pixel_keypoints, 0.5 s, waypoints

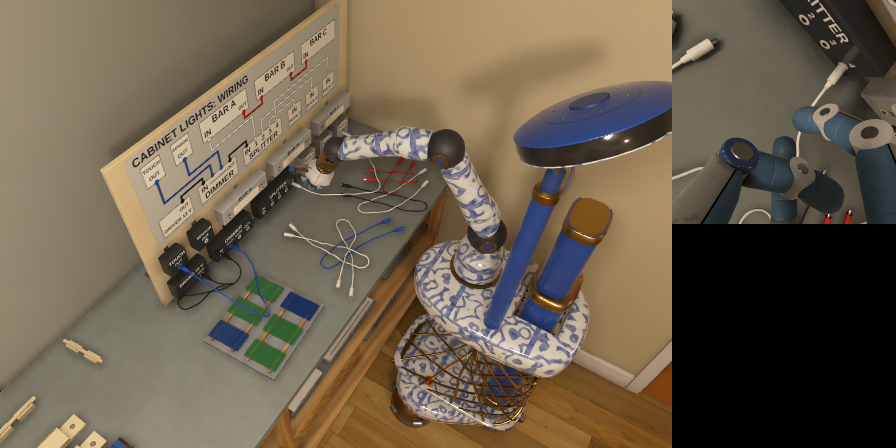R -87 -120 1726, -35 36 87, 35 -80 48, 24, tips 0 28 102, 13 8 146, -13 8 146. Base. Camera 1360, 0 -65 -76

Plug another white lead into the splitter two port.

R485426492475455498471442489t500500500i499500499m501500499 B500500500
